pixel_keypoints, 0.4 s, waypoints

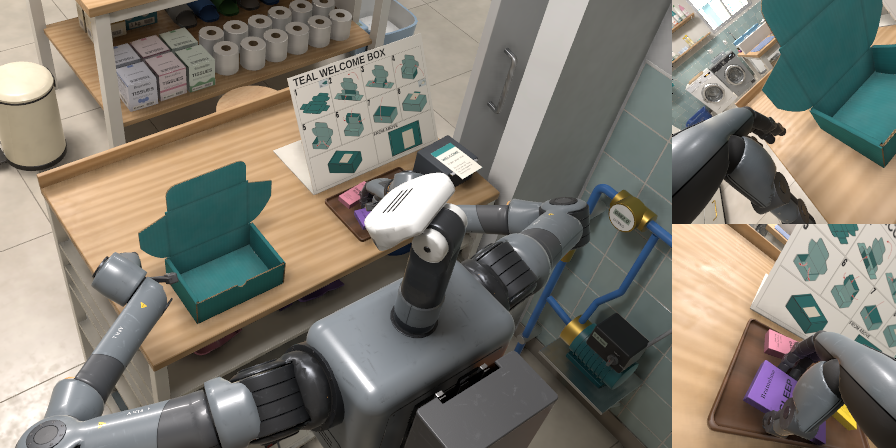R 91 -25 1869, -10 66 75, -34 -73 59, 52, tips 17 12 124, 27 80 125, 6 81 125, -16 83 121. L -397 135 1511, -4 64 77, 31 74 -60, 96, tips 17 13 122, 29 -106 124, 6 -107 125, -18 -107 121. Base. Camera 1357, 10 -68 -73

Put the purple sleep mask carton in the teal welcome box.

R543431498540495501531469496t501508499i500494499m500497499r500499500 L291545500t500500500i500500500m500500500r500500500 B500500500
